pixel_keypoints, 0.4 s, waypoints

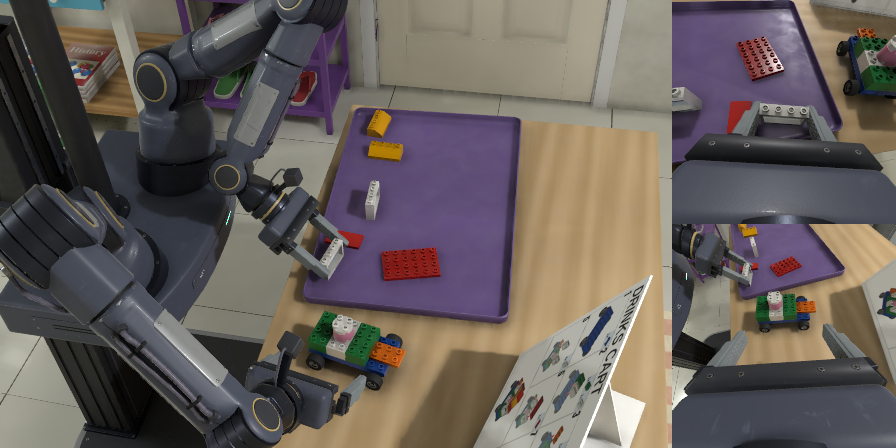R -23 205 1178, 37 -15 92, 91 24 -33, 110. L -8 55 1452, 75 64 16, -43 66 -62, 63. Base. Camera 1093, -7 -71 -71

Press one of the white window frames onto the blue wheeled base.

R446762500 L439443472483534474502491470 B500500500
